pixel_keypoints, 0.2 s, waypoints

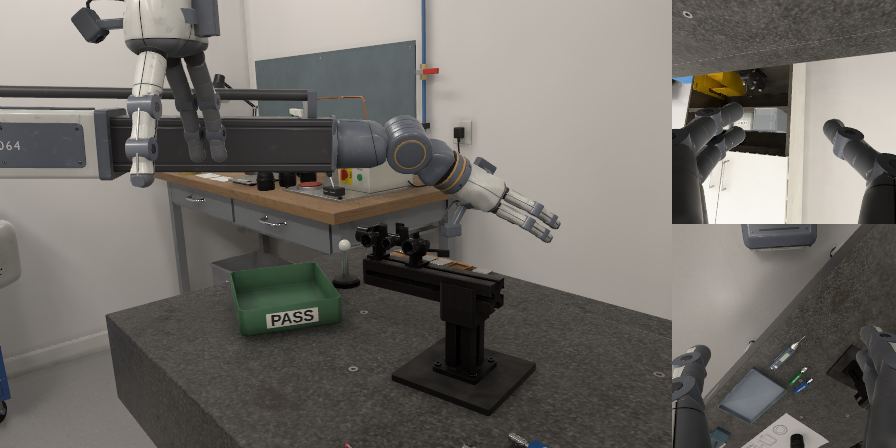R -141 -61 501, 4 97 24, 12 -24 96, 126, tips 0 -75 146, 12 74 147, -12 74 147. L 297 -3 855, 82 44 36, -30 -20 93, 70, tips 0 44 146, 12 -43 147, -12 -43 147. Camera 404, -4 -97 -24

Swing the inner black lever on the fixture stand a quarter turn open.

R329188500307415500372385500 L640450469683497469720518458t500500500i500499500m500499500
